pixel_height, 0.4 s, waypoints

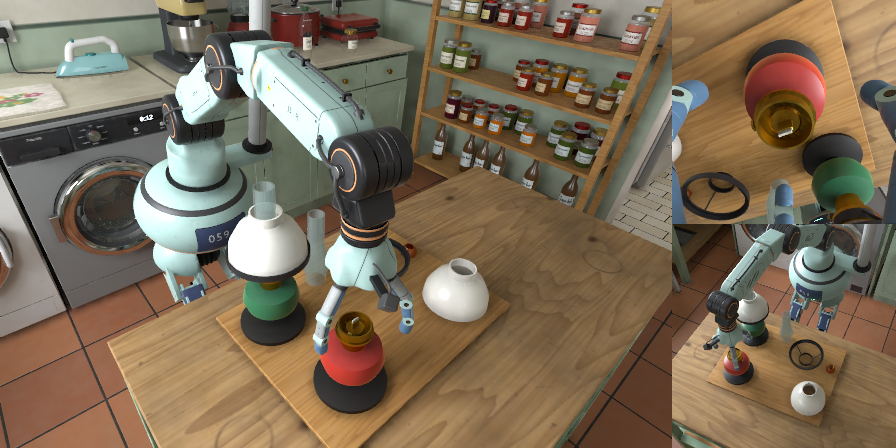R 46 467 427, 0 100 0, -98 0 21, 129, tips 0 -72 147, 63 36 147, -63 36 147. Base. Camera 633, 2 58 82, 100 -4 0

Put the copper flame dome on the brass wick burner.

R372266198499480505473t500510500i485491500m514492499
